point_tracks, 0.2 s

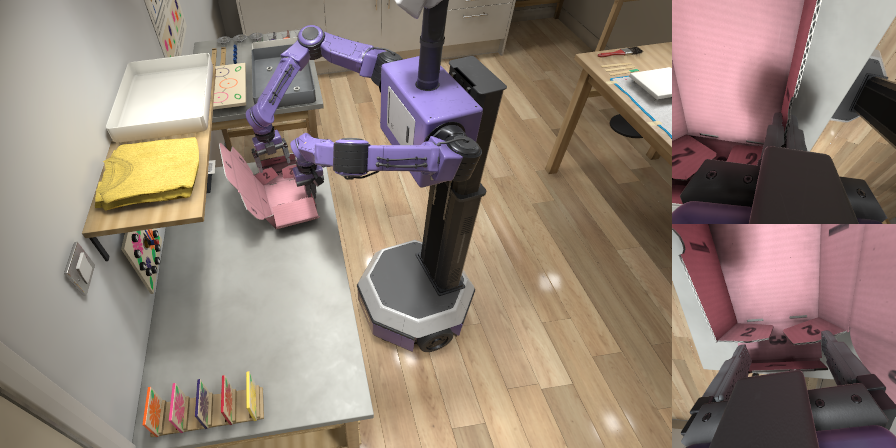R -227 -222 1645, 12 65 75, -92 35 -16, 94. L -88 -104 1587, 6 67 74, 95 -26 16, 7. Base. Camera 1150, -6 -67 -74
0: (265.3, 136.4, 1.555)
1: (287.6, 157.4, 1.654)
2: (258.2, 167.6, 1.636)
10: (306.6, 167.9, 1.498)
11: (313.9, 192.7, 1.589)
12: (306.5, 194.6, 1.585)
base: (0.000, 0.000, 0.000)

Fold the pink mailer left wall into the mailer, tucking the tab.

0: (269.2, 138.2, 1.565)
1: (289.9, 159.4, 1.663)
2: (263.8, 168.6, 1.648)
10: (306.4, 169.9, 1.503)
11: (312.8, 194.8, 1.594)
12: (307.3, 196.3, 1.590)
